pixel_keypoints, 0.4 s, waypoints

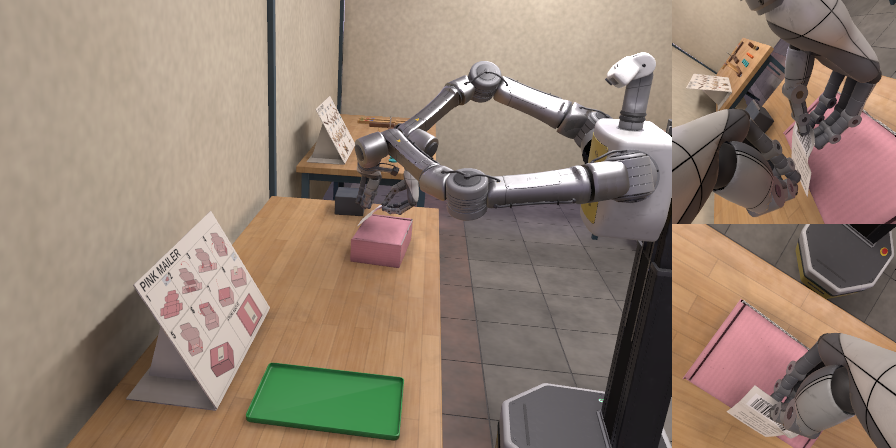R 161 -61 1919, -80 45 40, 54 83 15, 0, tips 18 46 134, 25 57 135, 7 57 135, -12 53 132. L 94 -63 1881, -23 89 39, -27 33 -90, 0, tips 18 -46 133, 26 -56 136, 6 -54 135, -11 -55 131. Base. Camera 784, 3 -93 -36

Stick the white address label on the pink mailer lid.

R581444502546464501552476502t502519493i497489495m499493497r500500500 L539416500t500499500i499504499m500500499r500501500 B500500500
